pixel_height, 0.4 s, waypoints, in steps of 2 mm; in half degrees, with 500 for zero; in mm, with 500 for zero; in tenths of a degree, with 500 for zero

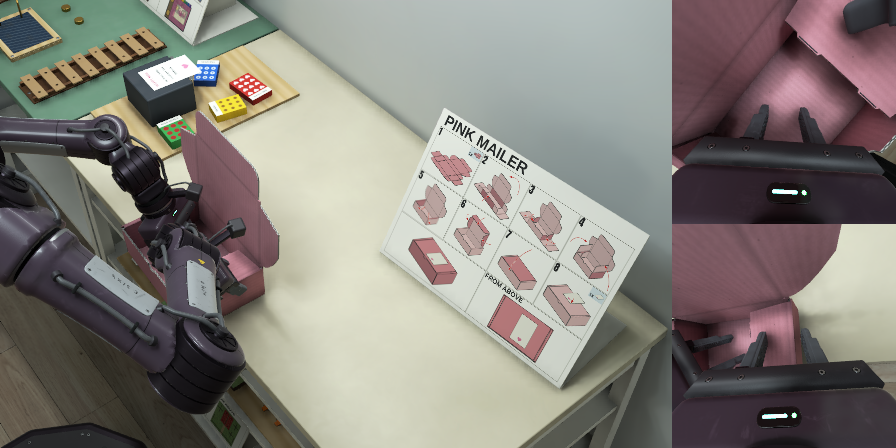R -189 1215 1029, 30 84 45, 57 22 -79, 48. L -274 1272 1129, 37 92 -13, -33 0 -94, 43. Base. Camera 2090, 0 73 69, 100 0 0

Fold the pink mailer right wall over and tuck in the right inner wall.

R231288421486499491483 L191259403500500501501 B500500500
